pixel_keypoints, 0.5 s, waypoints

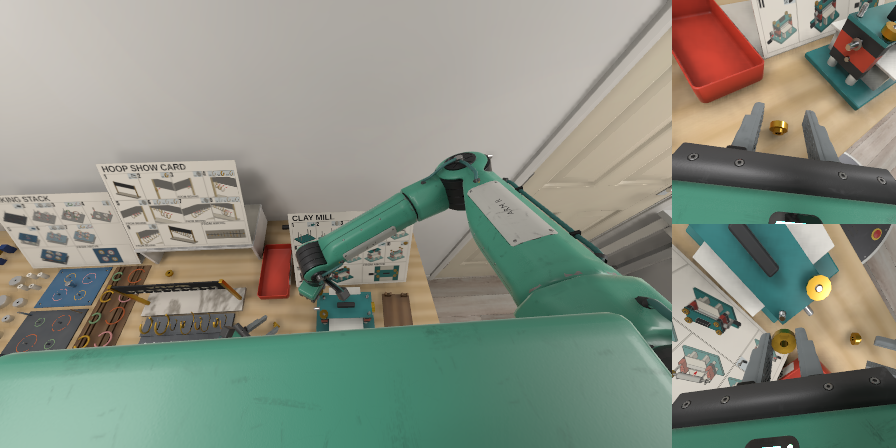R -53 207 695, 0 58 81, -48 72 -51, 26. L -214 322 713, 54 -22 81, 78 50 -37, 44. Base. Camera 839, 0 -58 -82

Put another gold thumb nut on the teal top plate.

R483580505487598495483607514 L399687500439659500426639500 B500500500
